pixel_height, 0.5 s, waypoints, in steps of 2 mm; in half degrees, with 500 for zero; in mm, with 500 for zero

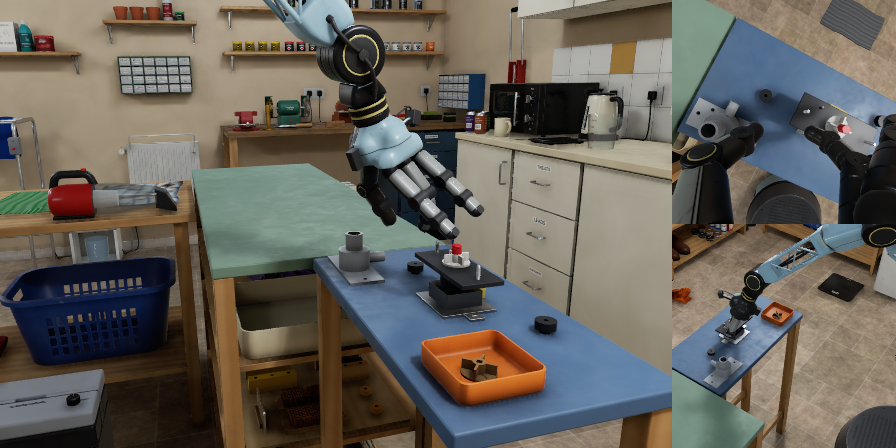R 111 219 880, 32 93 19, 63 -6 -77, 55, tips 0 -40 176, 30 125 157, 0 38 178, -30 122 160. Camera 1204, 0 25 97, 100 2 0

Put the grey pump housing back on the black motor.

R352217481504548501501t500499500i500500500m500500500r500503498
